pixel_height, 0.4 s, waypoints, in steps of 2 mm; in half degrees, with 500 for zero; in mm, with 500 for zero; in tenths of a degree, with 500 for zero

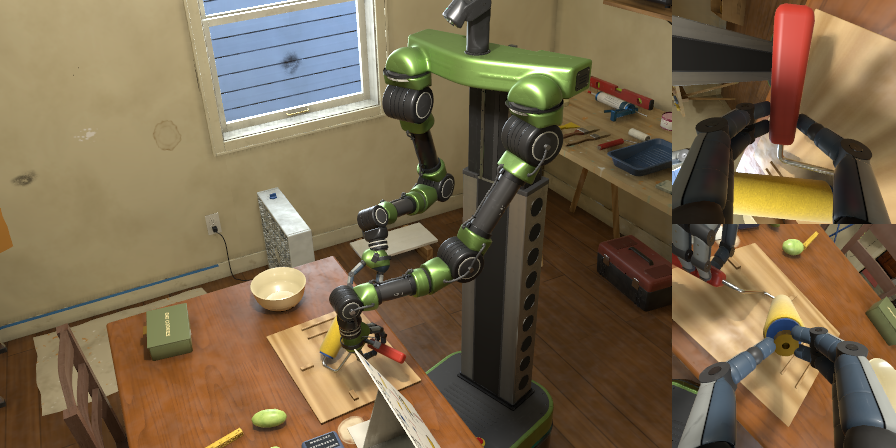R -37 1240 1667, -54 64 -55, -84 -45 30, 17, tips 0 -17 144, 12 16 145, -12 17 146. L 7 1307 1498, 48 74 48, -49 67 -56, 23, tips 0 20 144, 12 -20 146, -12 -21 146. Base. Camera 2166, -4 51 86, 100 8 0

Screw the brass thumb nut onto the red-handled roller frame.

R357292464441574435485t500525487i500478490m500477489 L375345430500500500485t500472487i500524490m500523491 B500500500
